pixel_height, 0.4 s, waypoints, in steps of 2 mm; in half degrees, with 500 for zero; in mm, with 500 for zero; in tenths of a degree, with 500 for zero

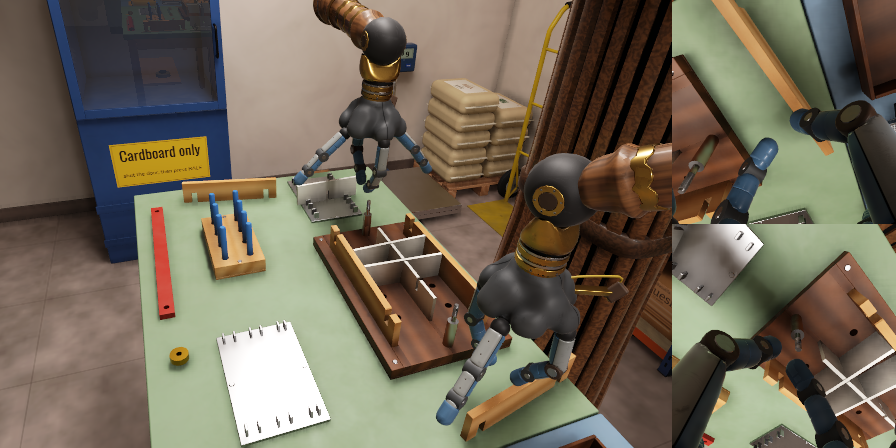R 84 479 930, -4 100 -2, 36 0 -93, 14, tips 0 -17 179, 145 0 158, 0 17 179, -146 0 158. L 265 534 488, 0 100 0, 68 1 -73, 24, tips 0 22 178, 146 0 157, 0 -22 178, -144 0 159. Base. Camera 1475, 3 53 84, 100 -5 0

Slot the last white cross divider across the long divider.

R326158489509494480499t500500499i500500500m500500500r500500500 L503364471500500500499i499500500m500500500r498500499 B500500500
